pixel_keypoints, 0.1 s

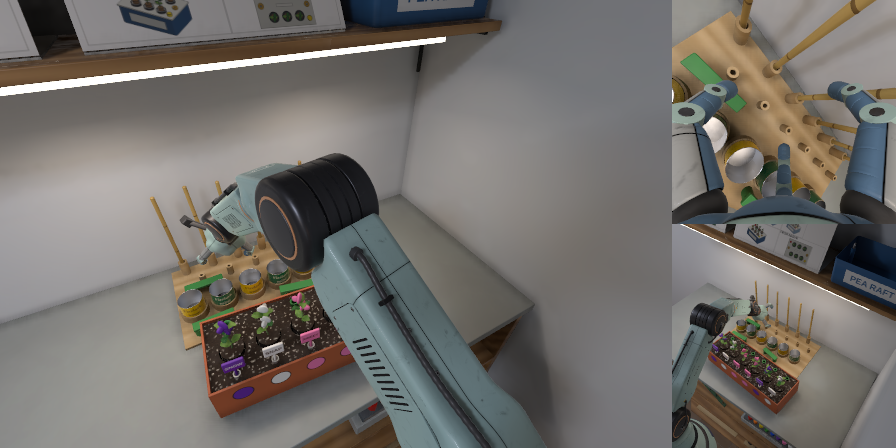R -298 55 858, -34 27 90, 66 -61 43, 109, tips 0 -64 147, 54 31 147, -54 31 147. Base. Camera 1574, 0 -77 -63

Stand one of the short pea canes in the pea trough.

R411499498386529503422493494t500506500i491495500m509495500 B500500500
